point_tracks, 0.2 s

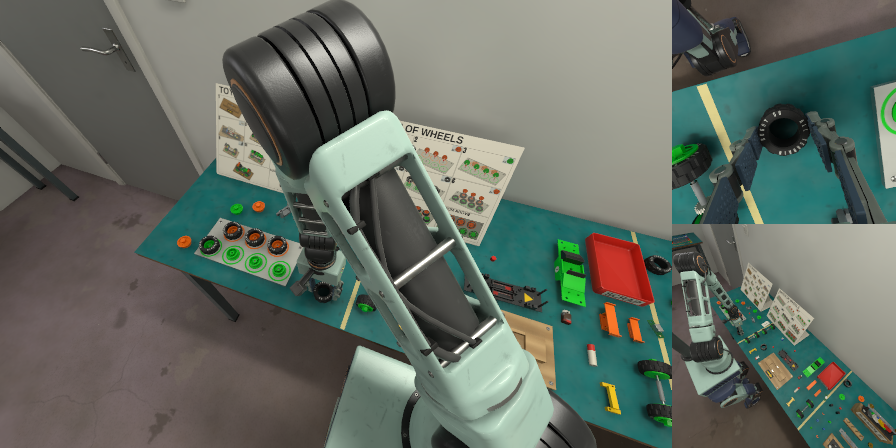R -33 173 771, -1 57 82, -94 -29 19, 54. Base. Camera 767, 0 -57 -82
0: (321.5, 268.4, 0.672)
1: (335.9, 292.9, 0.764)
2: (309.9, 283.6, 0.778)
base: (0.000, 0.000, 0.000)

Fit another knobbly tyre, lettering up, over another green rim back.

0: (315.2, 262.7, 0.660)
1: (329.0, 287.7, 0.753)
2: (305.8, 279.4, 0.765)
